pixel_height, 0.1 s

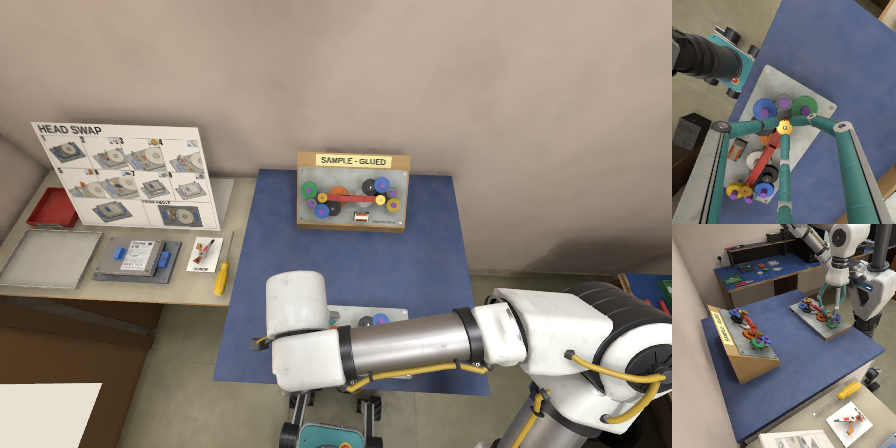R -51 670 86, 0 100 0, 6 0 100, 18, tips 0 -14 198, 15 8 199, -13 9 198. Base. Camera 739, 0 88 47, 100 0 0

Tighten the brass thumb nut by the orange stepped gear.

R312334070500513500506t501524491i462490483m524472485 B500500500
